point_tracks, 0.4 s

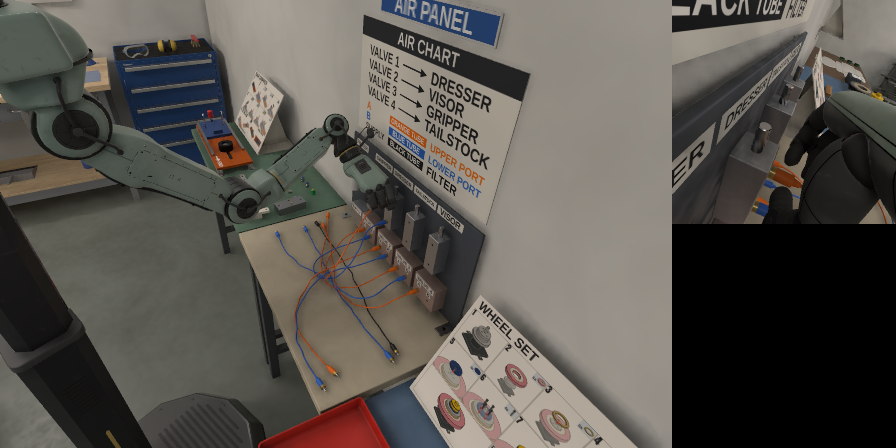R 139 -51 1167, 32 77 55, 42 40 -81, 14, tips 22 33 128, 23 80 130, 8 52 87, -13 48 77. Base. Camera 889, 1 -80 -60
0: (371.5, 170.7, 1.101)
1: (379.7, 203.5, 1.180)
2: (385.7, 207.7, 1.153)
3: (0.022, 0.033, 0.128)
4: (0.023, 0.080, 0.130)
5: (0.008, 0.052, 0.087)
6: (-0.013, 0.048, 0.077)
base: (0.000, 0.000, 0.000)

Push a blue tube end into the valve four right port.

0: (369.5, 168.9, 1.095)
1: (377.8, 201.9, 1.175)
2: (383.9, 206.2, 1.147)
3: (0.021, 0.033, 0.128)
5: (0.008, 0.053, 0.090)
6: (-0.013, 0.049, 0.079)
